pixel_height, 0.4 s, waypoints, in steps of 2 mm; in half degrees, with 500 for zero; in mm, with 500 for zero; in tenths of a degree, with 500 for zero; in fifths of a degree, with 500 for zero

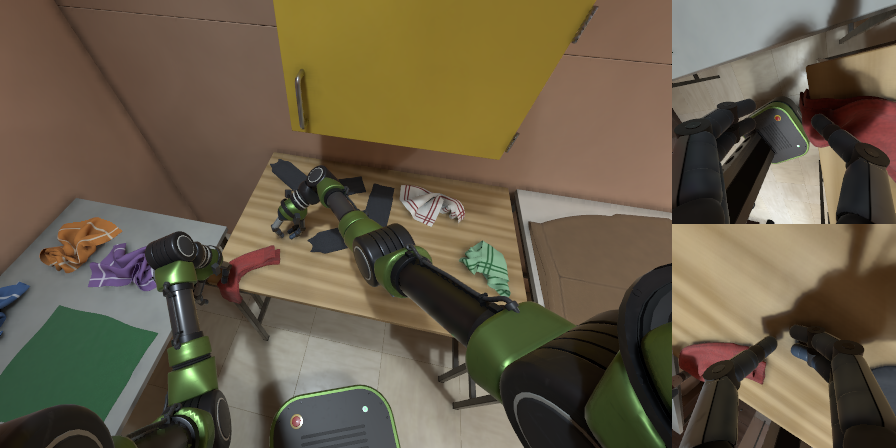R -162 795 525, -28 95 -11, 88 30 36, 14, tips 0 -16 146, 12 15 146, -12 15 146. L -351 784 328, -13 97 -21, 51 24 82, 61, tips 0 40 145, 12 -38 146, -12 -39 146. Base. Head -9 54. Camera 1595, 0 82 58, 100 0 0

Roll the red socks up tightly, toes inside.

R279234412499505500501t500500500i500501500m500501501 L212288406500500500501t500500500i500499500m500500500 B500500500 E500500
